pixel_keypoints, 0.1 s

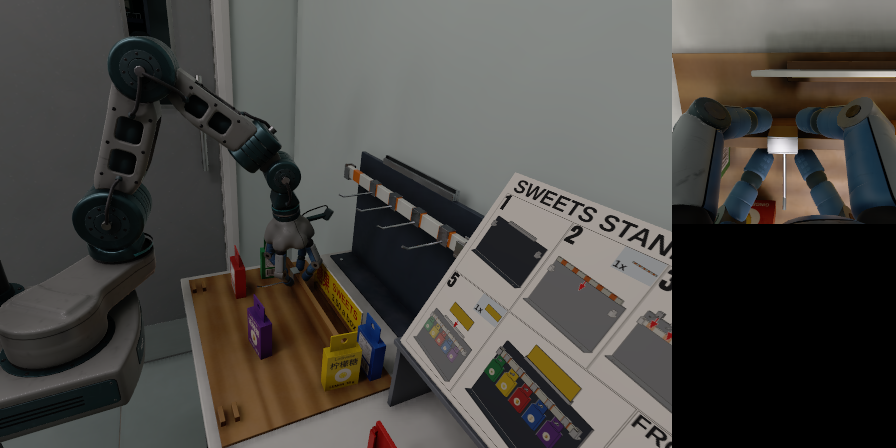R -99 115 901, 5 84 53, -35 51 -78, 37, tips 0 -28 157, 28 0 157, 0 28 157, -28 0 157. Base. Camera 1400, 7 -90 -43

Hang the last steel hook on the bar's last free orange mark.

R452508501462560498454580504t500502500i498500500m500498500r502500500 B500500500
